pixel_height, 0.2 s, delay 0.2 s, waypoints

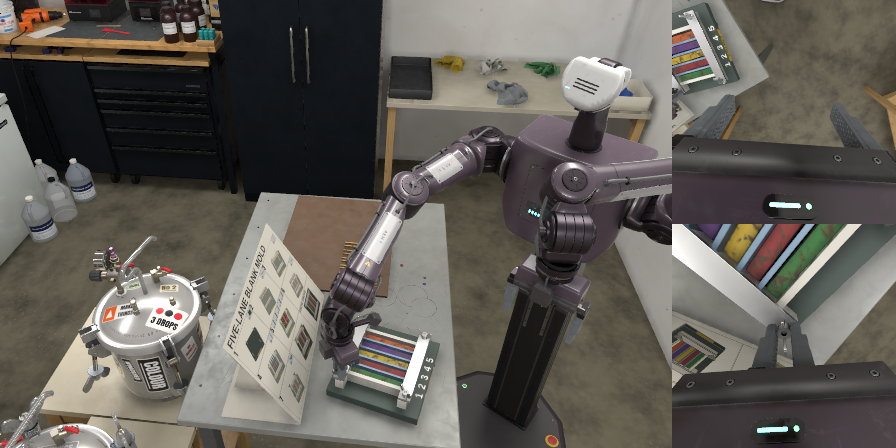R 4 1076 793, 1 100 0, 44 0 -90, 14. L 370 758 667, 0 100 0, 76 0 -65, 110. Base. Camera 1162, 0 62 78, 100 1 0

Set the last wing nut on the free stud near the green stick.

R339368086500568500535 L538318404500500500500 B500500500
